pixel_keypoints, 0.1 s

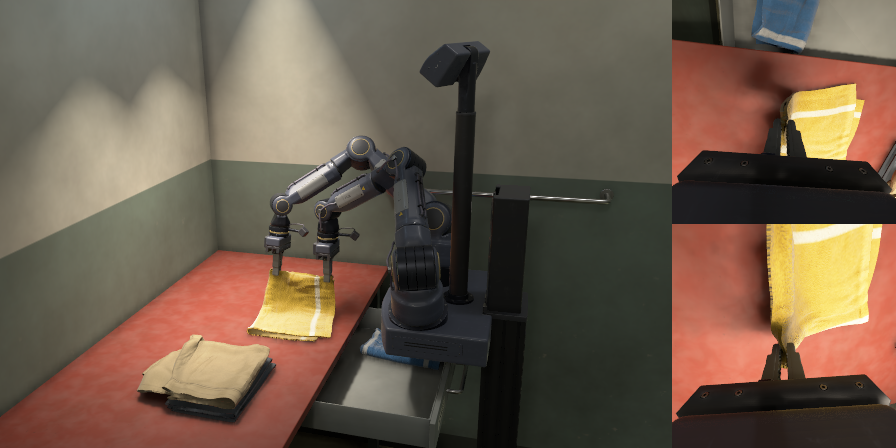R -194 155 2159, -8 98 17, -27 14 -95, 8. L -26 172 2101, -1 98 22, -28 21 -94, 7. Base. Camera 1768, -2 -95 -32

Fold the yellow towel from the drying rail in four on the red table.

R445524512444576510442577514 L493532513492587515493585510
